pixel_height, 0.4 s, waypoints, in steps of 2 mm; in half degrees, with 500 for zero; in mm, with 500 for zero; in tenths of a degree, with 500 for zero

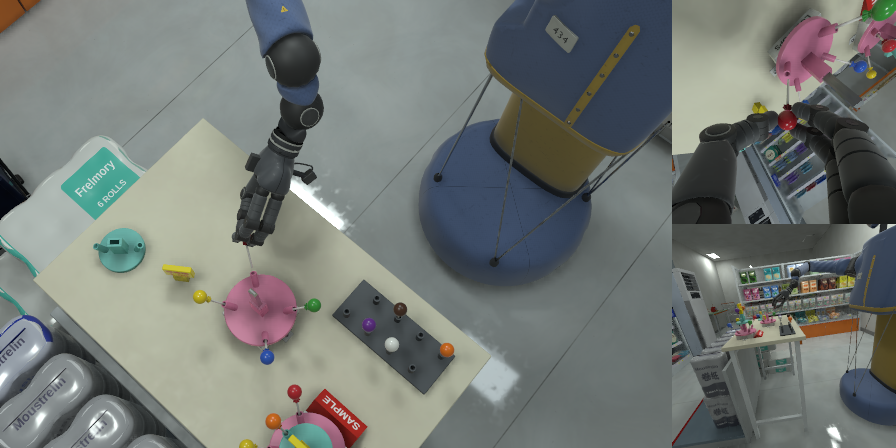R -163 1264 435, -43 65 -63, 26 -58 -77, 14, tips 0 -18 176, 15 19 178, -15 19 177. Base. Camera 2260, 1 94 33, 100 -1 0

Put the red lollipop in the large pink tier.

R244230496500500500486t500520491i500481493m500485494 B500500500
